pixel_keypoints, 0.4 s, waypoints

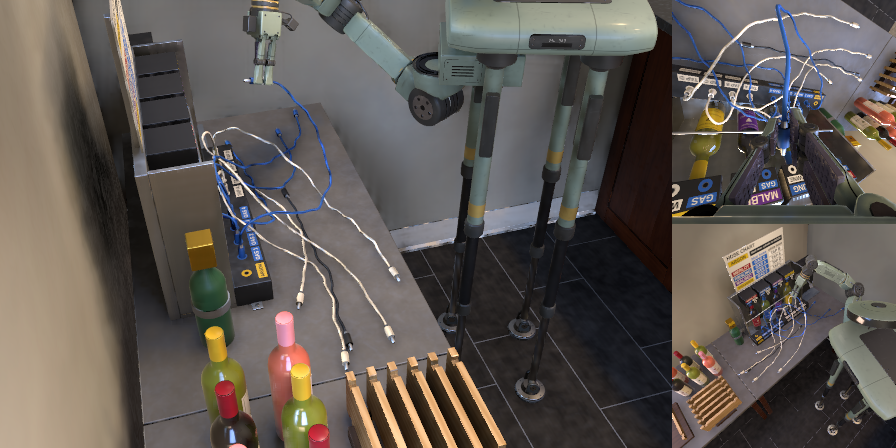R -177 -348 1685, -8 97 23, 50 24 -83, 14. Base. Camera 1924, -3 -78 -62

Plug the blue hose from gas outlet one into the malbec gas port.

R395227490399306489401306494 B500500500
